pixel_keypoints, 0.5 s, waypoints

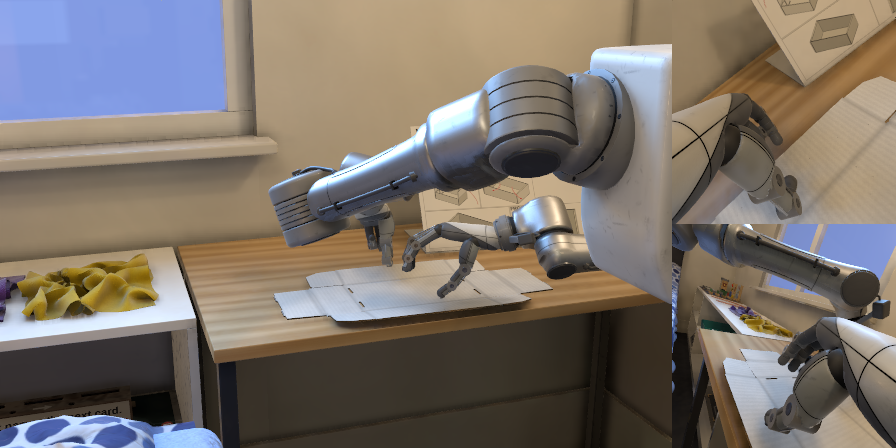R 163 96 1422, -58 80 13, -77 -59 24, 59, tips 12 14 134, 25 89 135, 6 89 135, -11 89 131. L 113 77 1643, 20 96 19, -6 21 -98, 27, tips 15 -20 122, 17 -81 123, 7 -47 80, -11 -43 71. Base. Camera 1305, -1 -96 -27

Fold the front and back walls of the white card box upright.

R634527479610628480576587481t500500500i500501500m500500500r500500500 L540484512552569508552564504t500499500i499500500m500500500r500500500 B500500500
